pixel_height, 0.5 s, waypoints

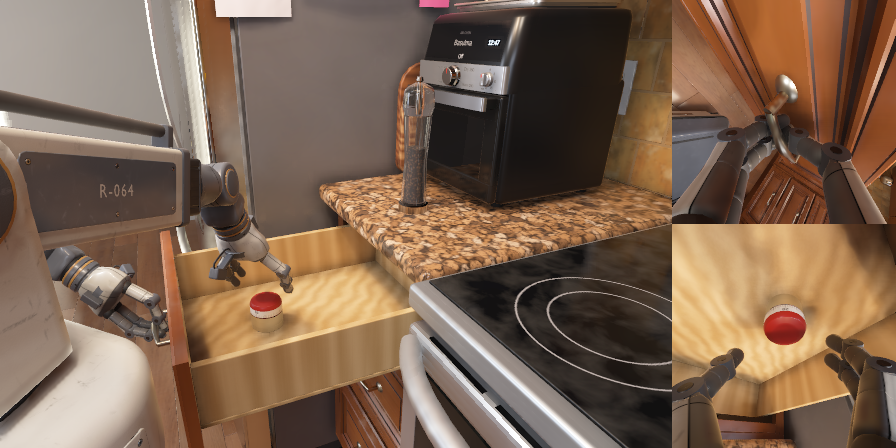R -145 423 731, 17 90 40, -92 0 39, 90, tips 0 -54 145, 12 53 147, -12 53 147. L -315 471 659, 79 60 -12, 59 -80 -8, 0, tips 0 2 144, 12 -2 144, -12 -3 145. Camera 527, -1 39 92, 100 1 0

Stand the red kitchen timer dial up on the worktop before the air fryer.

R263308041500500500487t500507500i500491500m500491500 L163326056500500500500t500479486i500513493m500515492
